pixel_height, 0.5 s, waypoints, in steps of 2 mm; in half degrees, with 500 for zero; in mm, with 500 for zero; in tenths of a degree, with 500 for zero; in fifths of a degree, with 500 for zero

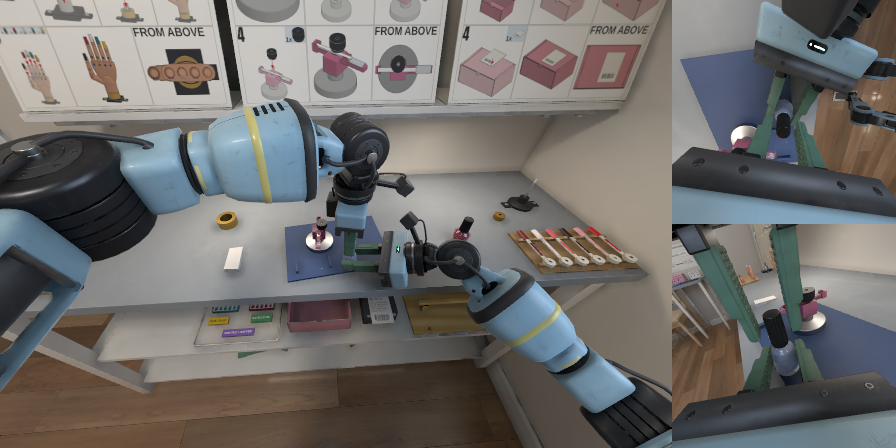R 30 398 318, -92 30 24, 25 -1 97, 31. L 29 349 317, 0 100 0, -15 0 -99, 31. Base. Head -1 43. Camera 1210, 0 68 73, 100 0 0

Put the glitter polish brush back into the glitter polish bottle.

R349258403499500499489 L349242430501372500500 B500500500 E500499
